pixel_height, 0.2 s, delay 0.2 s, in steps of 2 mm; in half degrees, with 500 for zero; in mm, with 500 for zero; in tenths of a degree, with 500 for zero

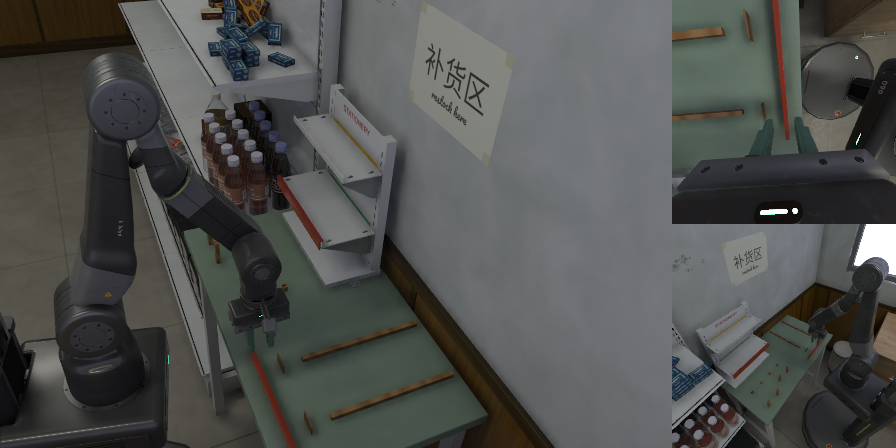R -99 946 806, 1 100 1, -91 1 -41, 30. Base. Camera 1884, 4 62 79, 100 -6 0

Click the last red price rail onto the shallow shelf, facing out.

R262354461499500500500
